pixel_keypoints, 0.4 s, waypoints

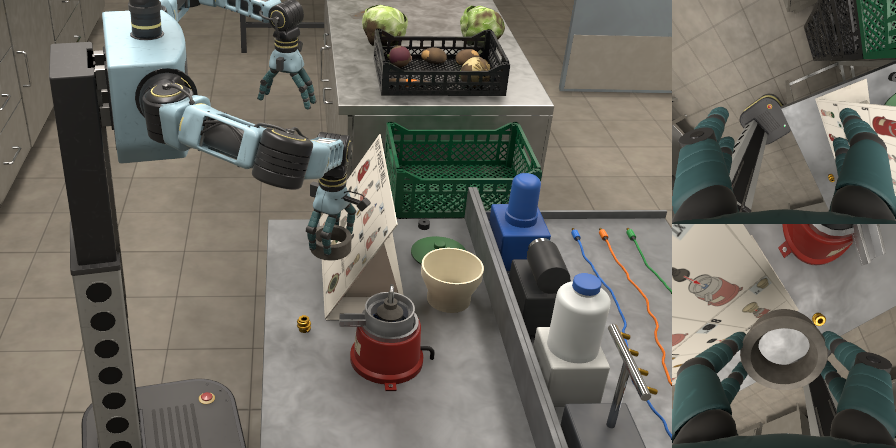R -10 28 1931, -2 83 55, -52 47 -72, 75, tips 19 -45 131, 19 46 131, -19 47 131, -19 -47 131. L -128 -330 2270, -2 84 55, 93 22 -29, 112, tips 19 66 131, 19 -66 131, -19 -66 131, -19 66 131. Base. Camera 1292, 2 -84 -55

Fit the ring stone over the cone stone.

R550476419557536421537564424t499536492i500443481m500442481r500557482 L450245500473316500427303500 B500500500
